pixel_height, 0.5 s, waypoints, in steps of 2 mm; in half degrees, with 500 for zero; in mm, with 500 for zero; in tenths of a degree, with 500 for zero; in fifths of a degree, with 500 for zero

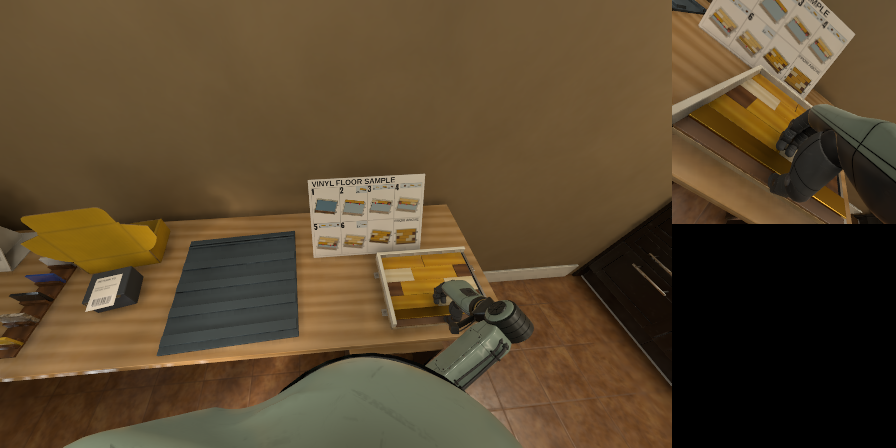R 343 778 329, -1 100 2, -9 -2 100, 39, tips 20 25 148, 31 83 150, 8 83 150, -13 51 67. Base. Head 23 49. Camera 1683, 0 75 66, 100 0 0

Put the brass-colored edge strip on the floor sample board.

R445307460500501500499t500503501i500500500m500500500r500497511 B500500500
